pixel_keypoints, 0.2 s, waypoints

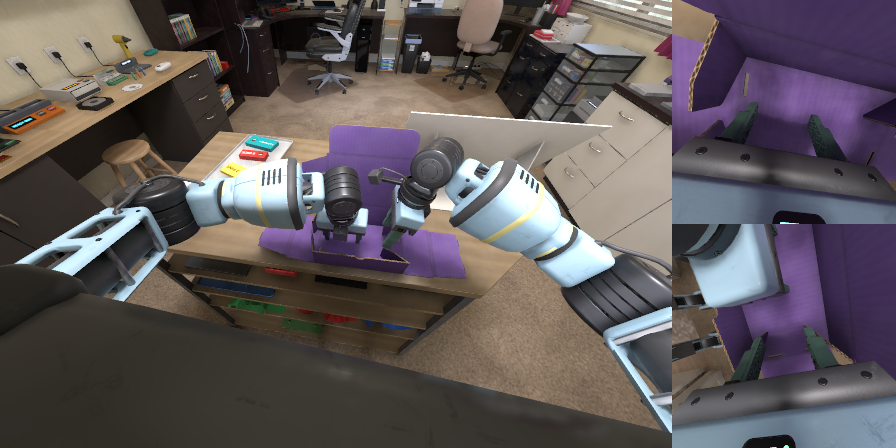R 125 20 541, -22 59 77, 16 -76 63, 56. L 18 34 600, 3 45 89, 99 11 -9, 70. Base. Head 12 51. Camera 504, 0 -63 -78

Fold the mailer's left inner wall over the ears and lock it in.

R573461505550533500551493508 L505488513522524510489518511 B500500500
